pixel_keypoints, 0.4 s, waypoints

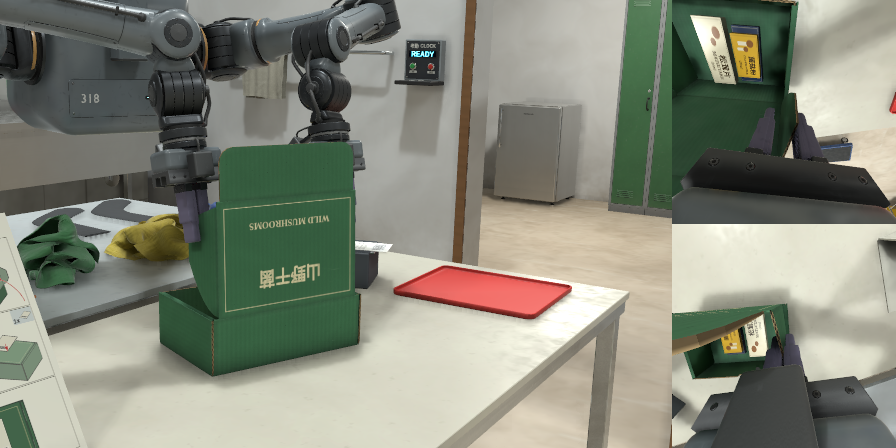R -203 14 1259, 14 99 0, -74 10 -66, 7. L 4 -11 1407, 11 99 -3, 87 -8 49, 28. Base. Camera 465, 3 -98 -19

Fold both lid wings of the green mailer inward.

R350391500368511499354514501 L505356504526464500492465505
